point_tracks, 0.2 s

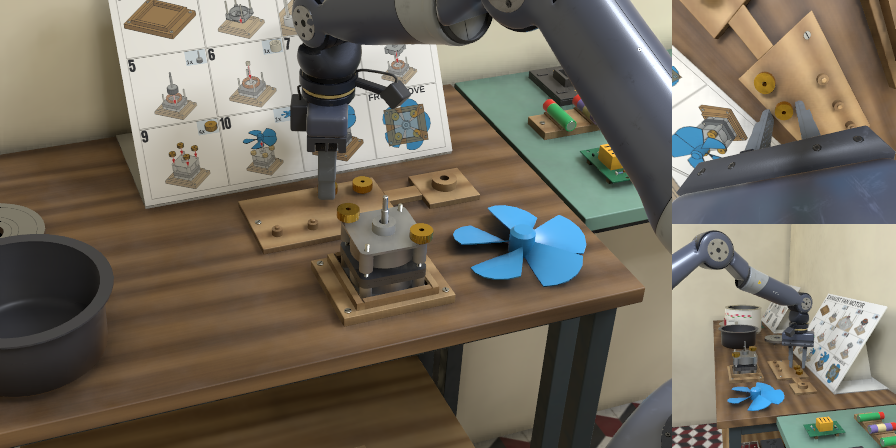R -11 -55 1403, -2 82 57, -3 57 -82, 34. Base. Camera 772, 1 -83 -56
0: (327.4, 94.1, 1.335)
1: (326.8, 167.7, 1.426)
2: (325.5, 191.0, 1.381)
base: (0.000, 0.000, 0.000)

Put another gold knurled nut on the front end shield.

0: (327.1, 97.9, 1.338)
1: (326.6, 171.2, 1.428)
2: (325.1, 194.4, 1.383)
